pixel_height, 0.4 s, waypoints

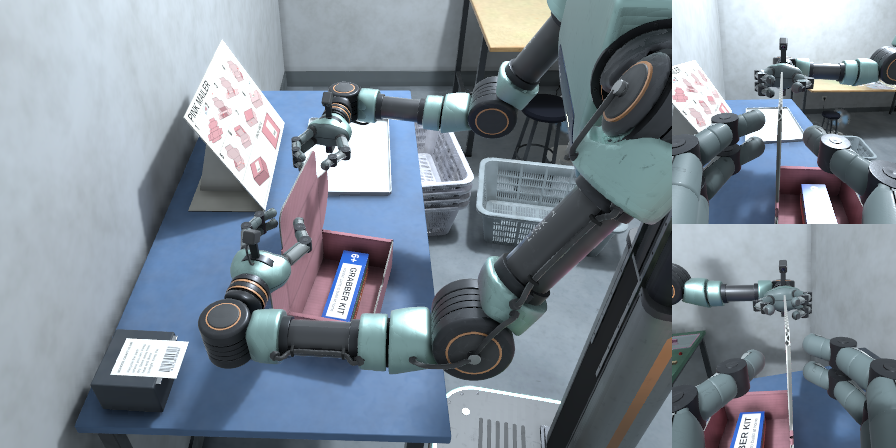R -55 601 885, -25 0 -97, -97 0 25, 28, tips 0 -23 145, 12 22 146, -12 22 146. L -100 600 707, 25 0 97, 97 1 -25, 28, tips 0 23 146, 12 -22 147, -12 -22 147. Base. Camera 877, -2 65 76, 100 2 0

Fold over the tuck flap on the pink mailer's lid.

R314161276500500500492t500504500i500496500m500496500 L283222277500500500488t500494500i500505500m500506500 B500500500
